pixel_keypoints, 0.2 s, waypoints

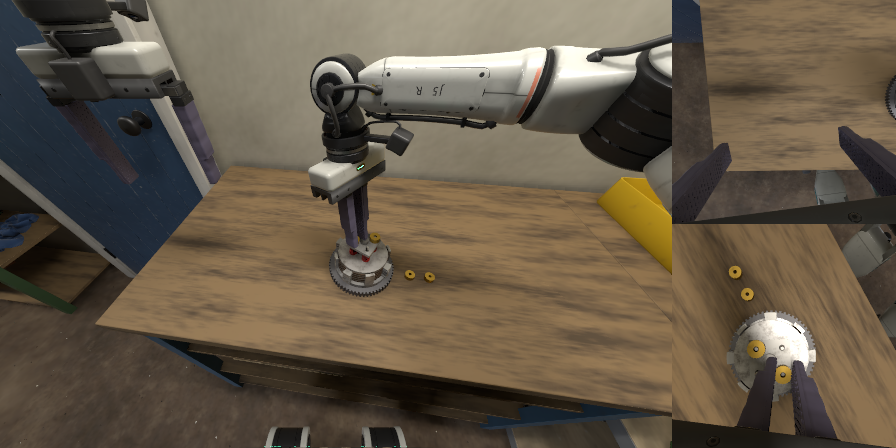R 41 25 443, 14 78 61, -71 51 -49, 18. L -270 -81 364, 0 70 72, 100 0 0, 128. Base. Head 0 46. Camera 456, 0 -70 -72

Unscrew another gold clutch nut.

R512441487522510500520522512 L284301500 B500500500 E500499
